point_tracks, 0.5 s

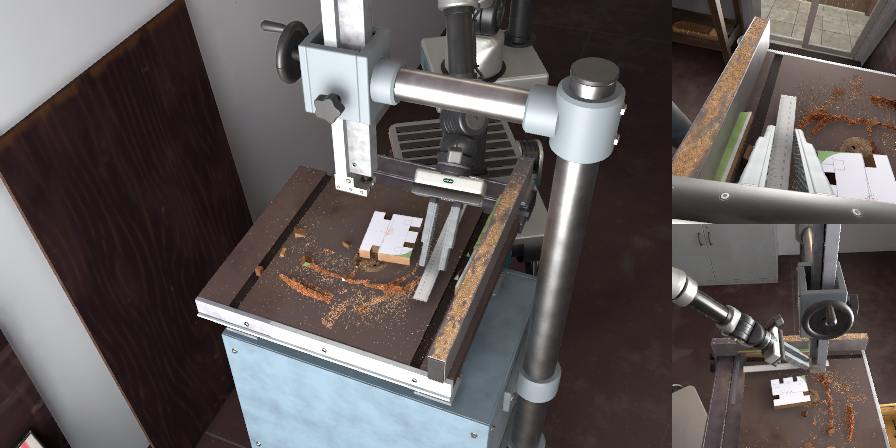R 182 71 1394, -21 98 0, -93 -20 31, 25. Camera 2035, -7 -74 -67
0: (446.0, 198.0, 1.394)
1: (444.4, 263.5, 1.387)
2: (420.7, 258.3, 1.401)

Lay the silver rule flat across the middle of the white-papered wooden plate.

0: (413.6, 163.6, 1.428)
1: (405.5, 226.1, 1.425)
2: (395.5, 224.0, 1.431)
